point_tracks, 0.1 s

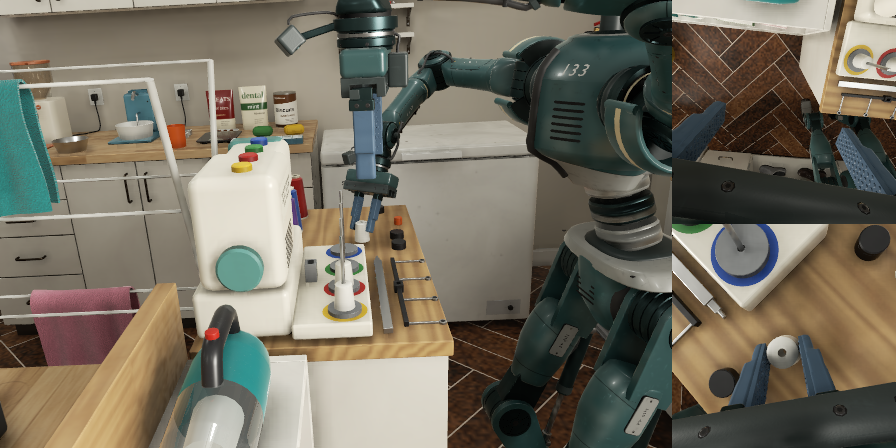R 58 4 1284, -21 98 -7, -84 -14 52, 29. L 40 -80 676, 6 94 33, 14 -33 93, 110. Base. Camera 480, -5 -94 -33
0: (372.3, 172.1, 1.293)
1: (371.0, 226.3, 1.271)
2: (351.8, 223.2, 1.297)
10: (365.4, 46.4, 0.636)
11: (373.6, 142.6, 0.736)
12: (364.5, 167.8, 0.615)
base: (0.000, 0.000, 0.000)

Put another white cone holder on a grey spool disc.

0: (374.3, 160.8, 1.254)
1: (368.8, 216.4, 1.236)
2: (352.6, 213.0, 1.263)
10: (365.4, 46.4, 0.636)
11: (373.6, 142.6, 0.736)
12: (364.5, 167.9, 0.615)
